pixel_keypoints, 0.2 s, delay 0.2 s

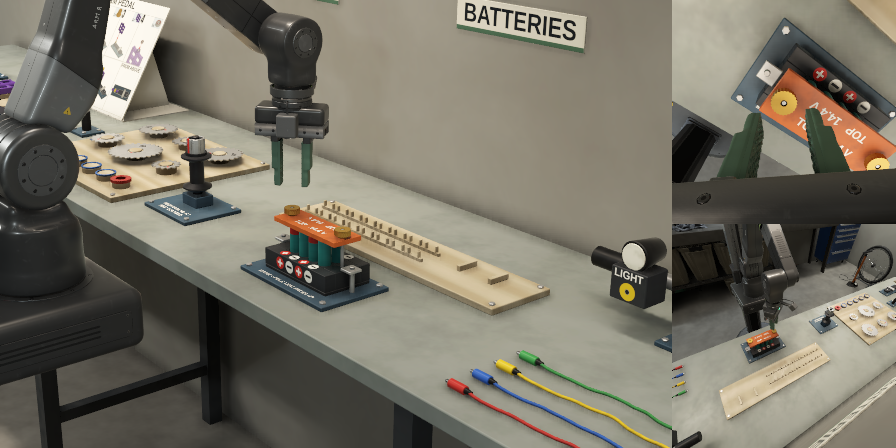R -71 -75 1807, -1 94 33, 98 7 -17, 33. Camera 693, 1 -94 -34

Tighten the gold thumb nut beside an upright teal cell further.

R454262487428370489483375486
